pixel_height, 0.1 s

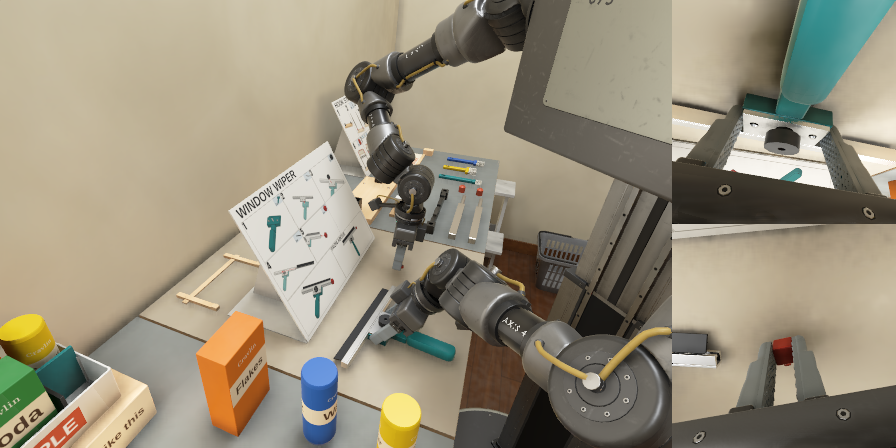R 163 559 768, -9 100 -2, 24 4 97, 17. L 112 576 575, -49 83 27, -48 0 -87, 71. Base. Camera 594, 1 51 86, 100 -2 0

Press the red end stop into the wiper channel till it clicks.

R398263037498520498483 L384324019500500500491 B500500500
